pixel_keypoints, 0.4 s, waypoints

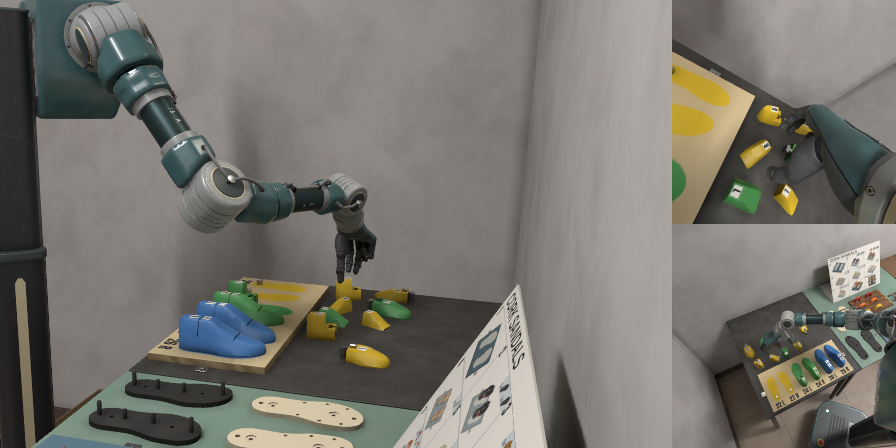R 24 108 1484, -8 97 23, 35 -19 92, 63, tips 15 8 124, 24 85 125, 6 85 125, -10 40 66, -22 39 59. Base. Camera 511, 4 -98 -21

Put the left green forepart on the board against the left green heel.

R547501509537585506551570509t500500500i500500500m500500500r500500500l501500500 B500500500
